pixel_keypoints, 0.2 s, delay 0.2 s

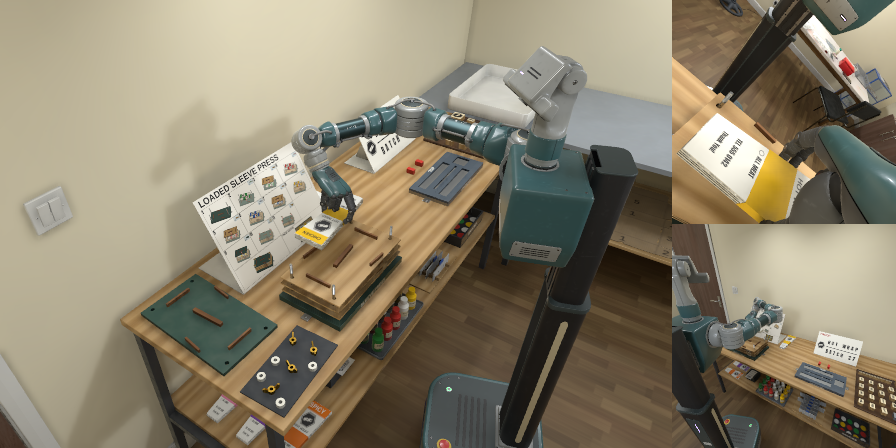R 0 -30 1436, -7 85 52, 81 35 -47, 62, tips 15 8 125, 23 84 125, 6 87 125, -10 42 56, -22 41 51. Base. Camera 1062, 0 -79 -61

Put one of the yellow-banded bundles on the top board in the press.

R499458513486508509506520515t501524497i499487499m501488499r500500500l500501500 B500500500
